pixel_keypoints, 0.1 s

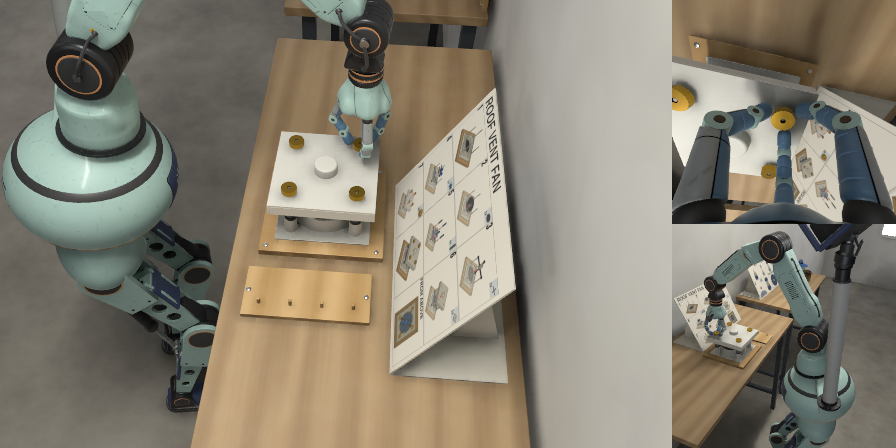R 47 -152 1350, -2 64 77, 93 30 -23, 33, tips 0 -24 146, 21 12 146, -21 13 147. Base. Camera 1071, 1 -64 -77

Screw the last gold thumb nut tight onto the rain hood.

R528302499508378493540375506t500500500i499500500m500500500 B500500500
